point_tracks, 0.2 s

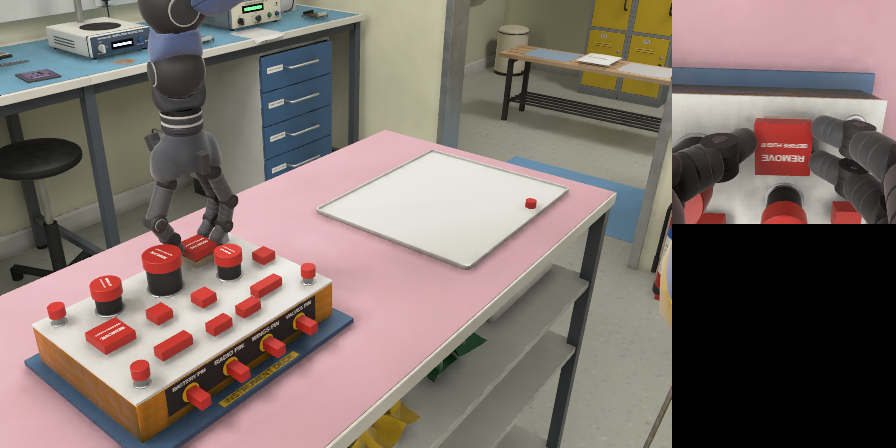R -223 21 1047, -1 89 46, 67 -33 66, 41, tips 0 -33 176, 15 30 178, -15 31 178. Base. Camera 616, 0 -89 -46
0: (185.4, 165.1, 0.991)
1: (176.3, 243.1, 1.026)
2: (208.0, 229.5, 1.067)
3: (0.000, -0.033, 0.176)
4: (0.015, 0.030, 0.178)
5: (-0.015, 0.031, 0.178)
base: (0.000, 0.000, 0.000)

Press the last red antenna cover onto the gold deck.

0: (185.6, 167.0, 0.994)
1: (181.1, 243.1, 1.034)
2: (205.2, 232.8, 1.064)
3: (0.000, -0.024, 0.174)
4: (0.015, 0.025, 0.177)
5: (-0.015, 0.025, 0.176)
